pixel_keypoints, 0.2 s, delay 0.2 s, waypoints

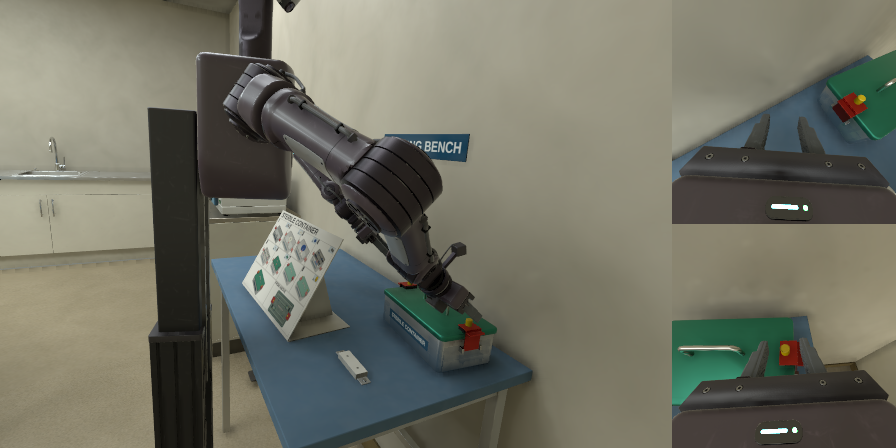R 305 202 830, 67 58 46, 41 22 -88, 44. L 178 96 1229, 68 73 1, -20 20 -96, 40. Base. Camera 506, 6 -97 -22

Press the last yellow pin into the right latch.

R594569478612600484635619476 L527502500550543500551536500 B500500500
